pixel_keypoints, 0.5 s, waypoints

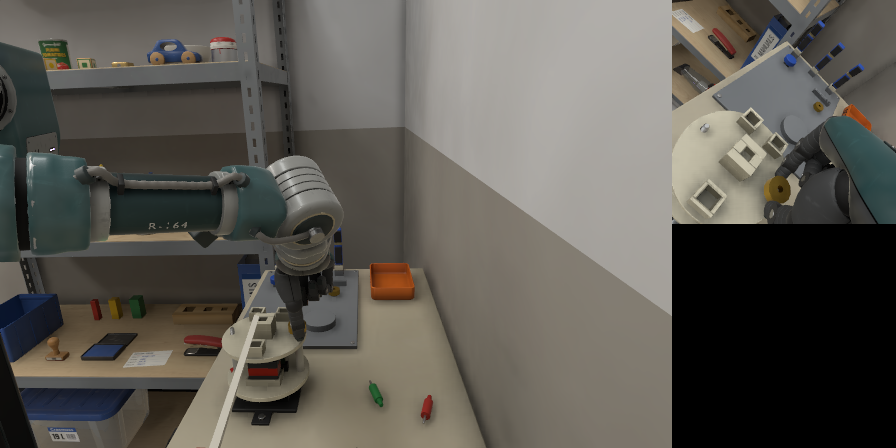R -53 136 557, 5 95 30, -11 -29 95, 11, tips 14 27 124, 16 62 126, 7 44 70, -10 41 61, -22 41 56. Base. Camera 397, -4 -95 -30

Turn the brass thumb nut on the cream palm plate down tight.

R452522499461655494460635503t495497500i507503500m500500499r500500500l500500500 B500501500
